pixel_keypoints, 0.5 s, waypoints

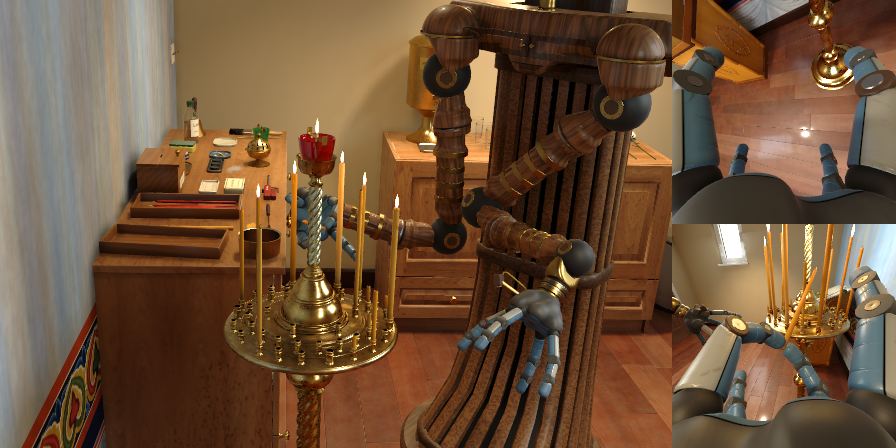R -27 13 1962, 20 26 -95, -68 73 6, 2, tips 0 -11 162, 116 0 177, 0 11 162, -116 0 177. L 350 297 1728, -59 79 -17, -62 -31 72, 195, tips 0 110 179, 110 0 179, 0 -110 179, -110 0 179. Camera 852, 4 -94 -34

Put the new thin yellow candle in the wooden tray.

R464466531476478533472485533t500511491i499500500m500483487r500500500 L695640500i500500500r500500500
